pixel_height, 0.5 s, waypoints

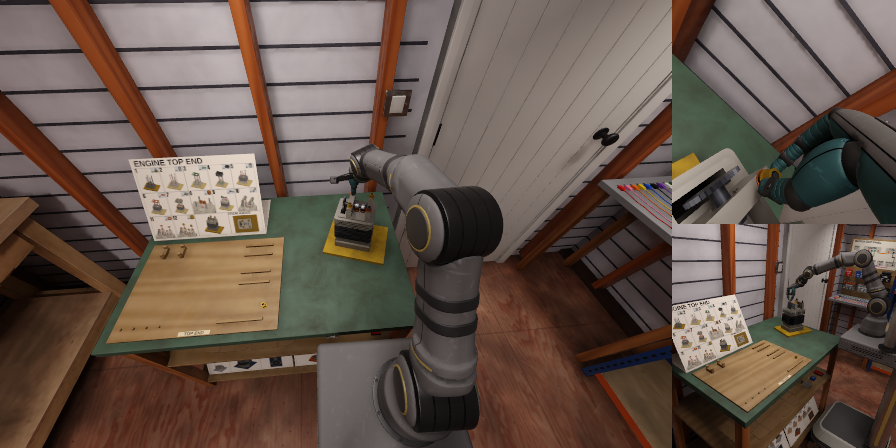R 56 518 587, 0 100 2, -3 -2 100, 3, tips 14 28 105, 13 50 106, 5 38 58. Base. Camera 746, 0 76 65, 100 0 0

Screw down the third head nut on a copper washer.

R352189228500500500501t488501500i512500500m500500499 B500500500
